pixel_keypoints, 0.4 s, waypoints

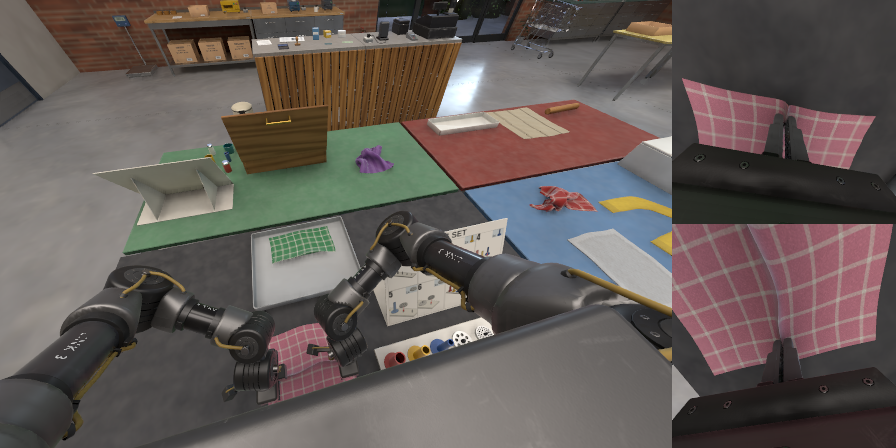R 24 407 675, 0 64 77, -22 -75 62, 2. L -173 447 644, 0 64 77, -22 -75 62, 5. Base. Head -14 50. Camera 797, 0 -64 -77

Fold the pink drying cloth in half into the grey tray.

R508687488508703495506695487 L429723487438724485439735494 B500500500 E500500
